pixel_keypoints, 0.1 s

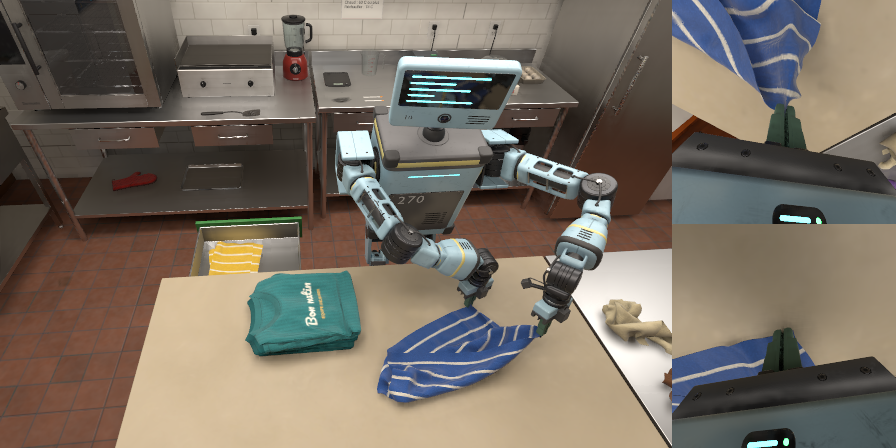R 471 280 1454, -2 75 66, 91 -26 33, 2. L 614 316 1221, -1 83 55, 85 -29 45, 2. Base. Camera 2004, 3 -75 -67

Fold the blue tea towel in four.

R639575485629609487632607484 L718606491707649490704652493 B500500500
